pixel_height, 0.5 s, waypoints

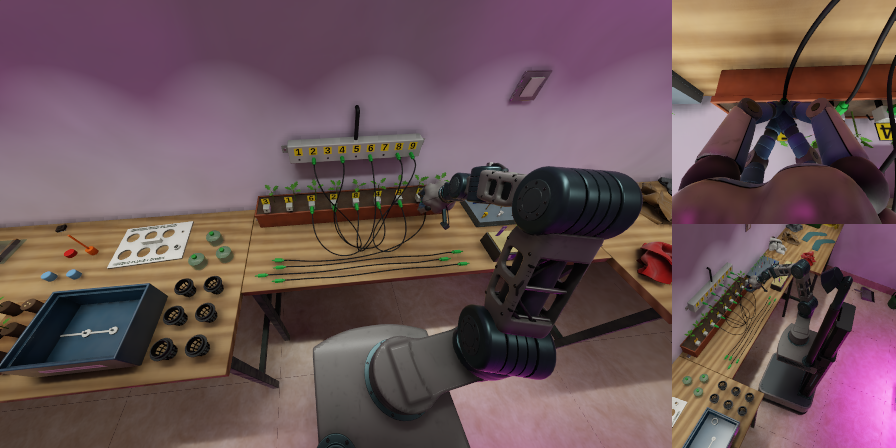R 339 598 612, -3 80 60, -73 -42 53, 0, tips 0 -13 159, 13 0 159, 0 -2 153, -11 0 158. Base. Head -8 50. Camera 726, 0 77 64, 100 0 0

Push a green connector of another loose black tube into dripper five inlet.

R423199127500500500500t500545461i445500439m500459449r553500440 B500500500 E500500
